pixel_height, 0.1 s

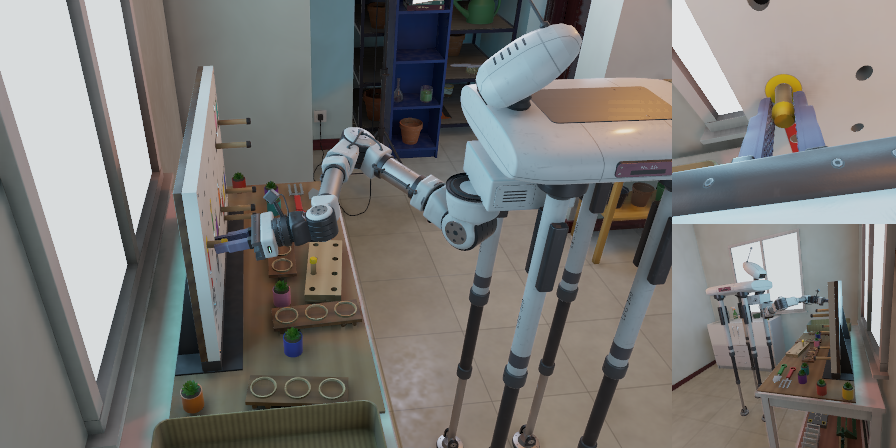R -247 767 1081, -98 17 -11, -11 -1 99, 20. Base. Camera 1116, 0 55 83, 100 0 0

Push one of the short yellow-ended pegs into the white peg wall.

R218244347500500500480 B500500500
